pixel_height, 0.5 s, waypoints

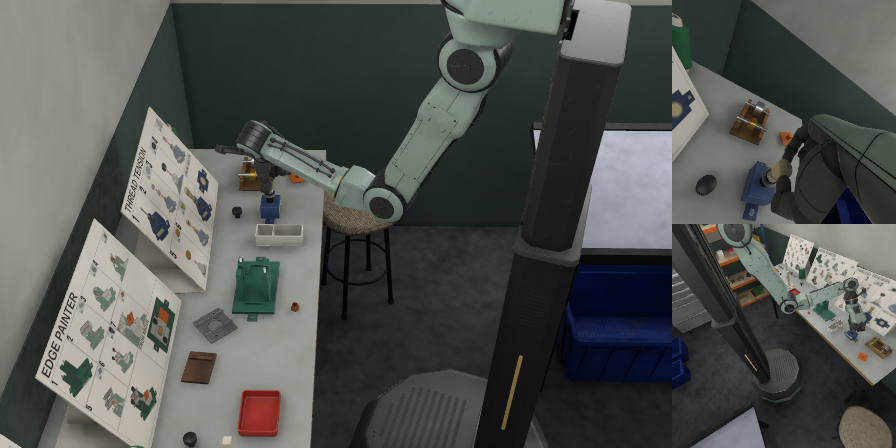R -177 1217 1543, -1 100 0, 29 1 96, 8, tips 20 36 129, 26 74 131, 8 54 76, -14 52 68. Base. Camera 1313, 0 66 75, 100 1 0

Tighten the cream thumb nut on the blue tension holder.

R271184095500517500492t508517492i502482491m500500500r500500500 B500500500
